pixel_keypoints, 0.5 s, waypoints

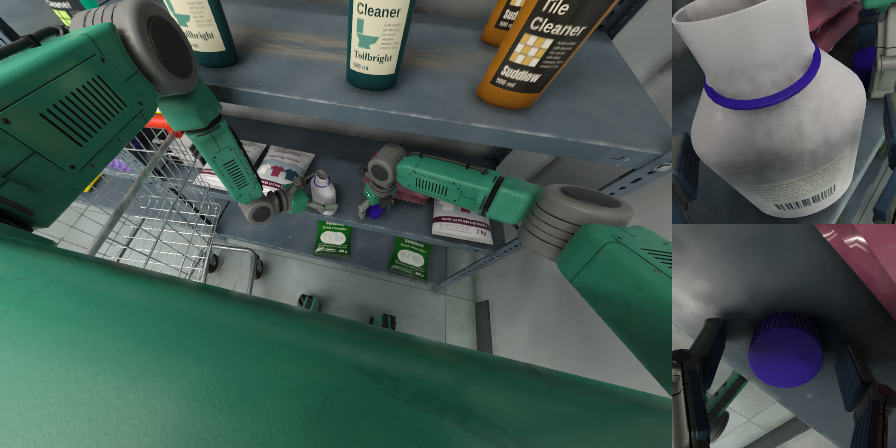R 125 -43 733, 0 47 88, 93 -32 17, 78. L -32 -102 696, 81 -26 53, 51 76 -41, 116. Base. Camera 640, 0 -47 -88

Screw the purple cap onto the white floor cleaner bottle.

R543444497523485498550472497 L454460496500472497479427497 B500500500
